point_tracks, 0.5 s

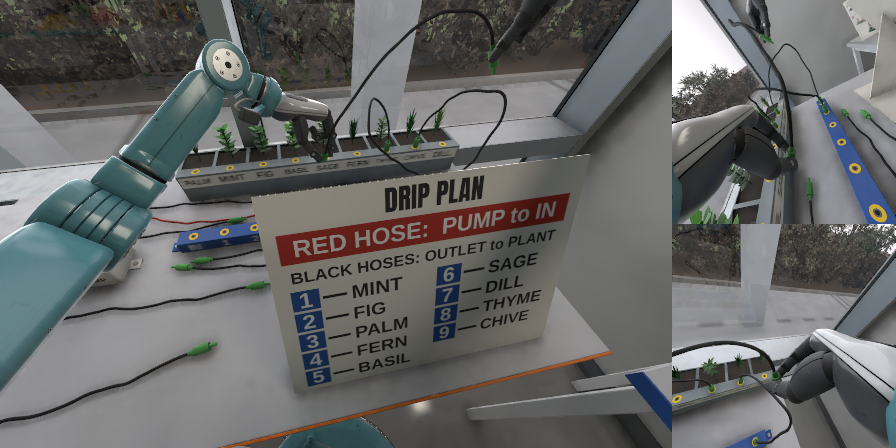R 273 -290 405, -37 50 78, 54 -57 62, 2, tips 15 35 124, 16 59 126, 6 45 65. L -25 -149 510, 28 67 69, -86 50 -14, 3, tips 14 -34 124, 16 -58 125, 7 -45 65. Base. Head 0 50. Camera 441, 0 -64 -77
0: (580.2, -47.8, 0.311)
1: (496.2, 51.6, 0.398)
2: (497.8, 49.9, 0.412)
3: (0.015, 0.035, 0.124)
4: (0.016, 0.059, 0.126)
5: (0.006, 0.045, 0.065)
10: (302.0, 93.8, 0.427)
11: (318.4, 155.0, 0.508)
12: (327.6, 150.2, 0.511)
13: (0.014, -0.034, 0.124)
14: (0.016, -0.058, 0.125)
15: (0.007, -0.045, 0.065)
base: (0.000, 0.000, 0.000)
head: (0.000, 0.871)

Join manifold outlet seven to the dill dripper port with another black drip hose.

0: (579.0, -16.8, 0.357)
1: (496.9, 59.5, 0.444)
2: (497.4, 57.2, 0.456)
3: (0.016, 0.041, 0.123)
4: (0.017, 0.052, 0.124)
5: (0.006, 0.045, 0.066)
10: (323.5, 98.6, 0.439)
11: (343.1, 160.2, 0.500)
12: (350.4, 155.3, 0.506)
13: (0.015, -0.041, 0.122)
14: (0.017, -0.052, 0.123)
